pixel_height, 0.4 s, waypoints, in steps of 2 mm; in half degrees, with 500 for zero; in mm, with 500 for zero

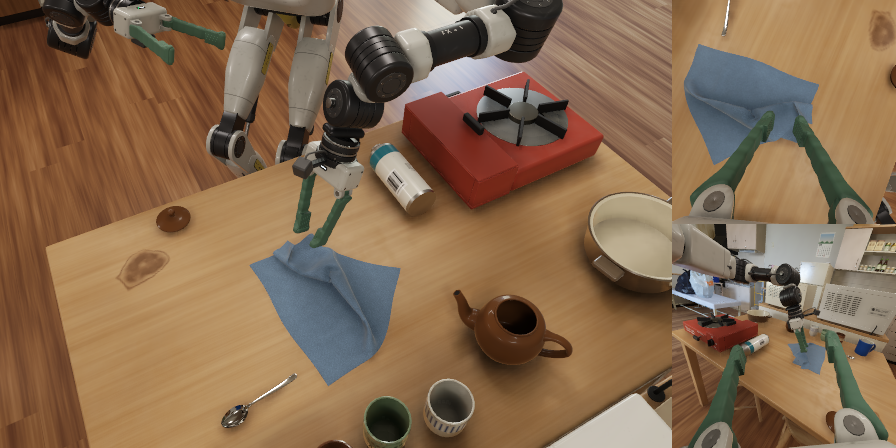R -264 563 887, 84 7 -54, -50 -30 -81, 124. L -47 756 596, -30 90 -31, -67 4 74, 30. Camera 1559, 0 78 63, 100 0 0

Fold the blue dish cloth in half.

R195046498 L358234397474453518500
